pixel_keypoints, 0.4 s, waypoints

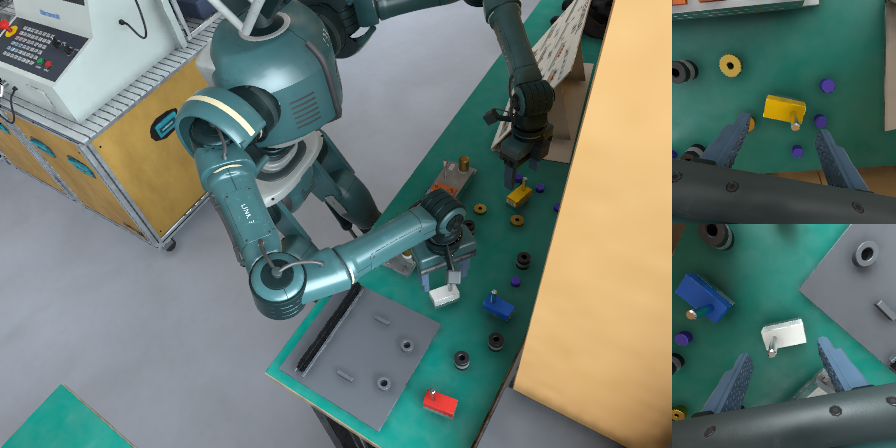R 216 108 1010, 18 62 76, -94 34 -6, 70. L 417 -112 1131, 17 62 76, 78 -56 28, 71. Base. Camera 961, -17 -62 -76

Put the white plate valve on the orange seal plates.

R606552544627590540586611540 L689364500 B500500500
